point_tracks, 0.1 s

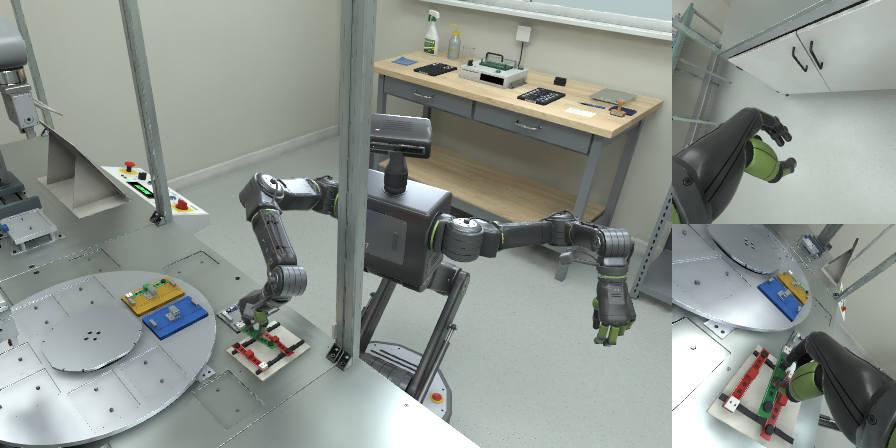R -193 258 1292, 0 85 53, -79 -33 52, 2, tips 15 34 124, 16 59 125, 7 44 65, -10 41 58, -21 40 53. L 628 258 1282, 10 73 68, 6 -69 72, 25, tips 15 -27 124, 24 -67 125, 7 -67 126, -10 -40 66, -21 -39 59. Base. Camera 939, 2 -86 -52
0: (250.9, 291.4, 1.229)
1: (258.2, 332.4, 1.286)
2: (251.7, 328.3, 1.298)
3: (0.015, 0.034, 0.124)
4: (0.016, 0.059, 0.125)
5: (0.007, 0.044, 0.065)
6: (-0.010, 0.041, 0.058)
7: (-0.021, 0.040, 0.053)
10: (610.5, 299.5, 1.201)
11: (595.2, 323.3, 1.299)
12: (600.7, 339.0, 1.266)
13: (0.015, -0.027, 0.124)
14: (0.024, -0.067, 0.125)
15: (0.007, -0.067, 0.126)
16: (-0.010, -0.040, 0.066)
17: (-0.021, -0.039, 0.059)
base: (0.000, 0.000, 0.000)

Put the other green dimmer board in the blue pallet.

0: (242.5, 288.8, 1.235)
1: (250.2, 329.4, 1.294)
2: (243.7, 326.5, 1.302)
3: (0.017, 0.054, 0.117)
4: (0.019, 0.040, 0.118)
5: (0.007, 0.044, 0.063)
6: (-0.010, 0.041, 0.057)
7: (-0.021, 0.041, 0.052)
10: (610.4, 299.4, 1.201)
11: (595.2, 323.3, 1.299)
12: (600.7, 339.1, 1.266)
14: (0.024, -0.068, 0.125)
16: (-0.010, -0.040, 0.065)
